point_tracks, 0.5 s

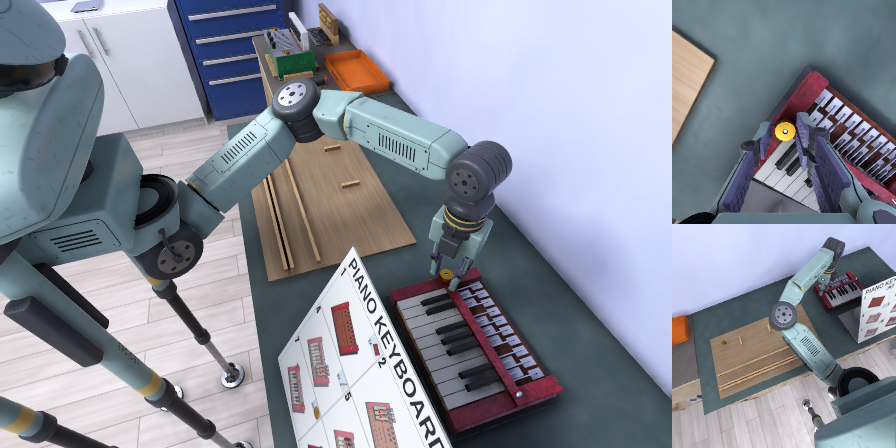R 214 93 677, 5 68 73, 79 42 -44, 31. Base. Camera 641, -4 -68 -73
0: (458.7, 229.4, 0.590)
1: (433.4, 264.6, 0.689)
2: (458.1, 277.4, 0.666)
base: (0.000, 0.000, 0.000)

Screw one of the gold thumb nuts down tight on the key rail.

0: (458.8, 229.3, 0.590)
1: (436.7, 266.3, 0.686)
2: (454.7, 275.6, 0.669)
